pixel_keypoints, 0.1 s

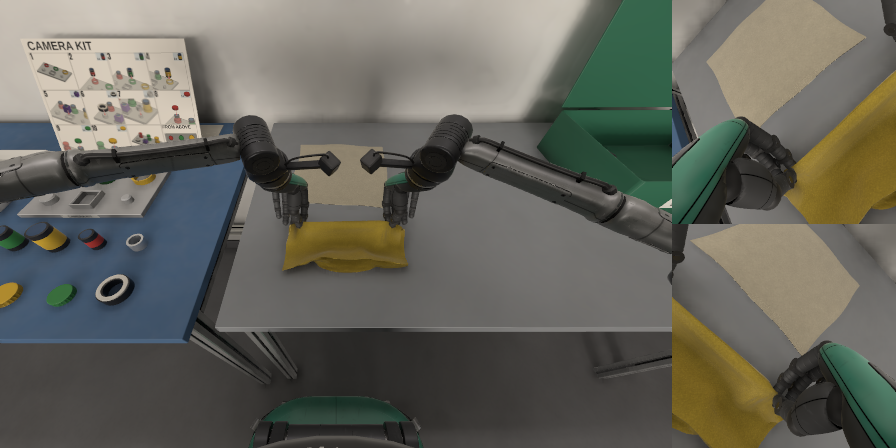R 123 -3 546, 0 84 54, -15 -54 83, 0, tips 17 46 121, 21 59 125, 4 54 124, -12 52 122, -27 54 109. L -82 -3 548, -1 83 55, -15 55 -82, 0, tips 18 -47 122, 23 -59 126, 4 -52 124, -13 -49 122, -27 -52 110. Base. Head 0 43. Camera 476, 0 -63 -78

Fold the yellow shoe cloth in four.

R560418561556499545552493544t501510496i499490496m500497499r500500500l500500500 L458418561461498545463492544t501480490i497519493m500504498r500500500l500500500 E500500
